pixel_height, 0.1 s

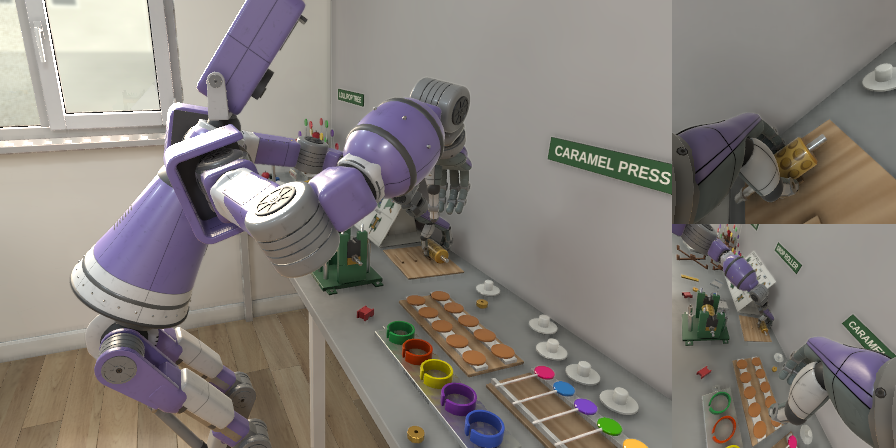R 188 272 808, 0 100 0, 48 0 88, 38, tips 15 20 124, 21 73 125, 4 73 126, -13 74 122. L 298 564 1288, 0 100 0, -97 0 -24, 36, tips 16 -22 124, 21 -72 125, 4 -72 125, -13 -73 122. Base. Camera 592, 0 35 94, 100 -1 0

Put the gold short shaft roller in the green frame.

R438208321t500500500m500500500r500500500 L434238068500503499485t503465487i499521494m500513496r500506499 B500500500
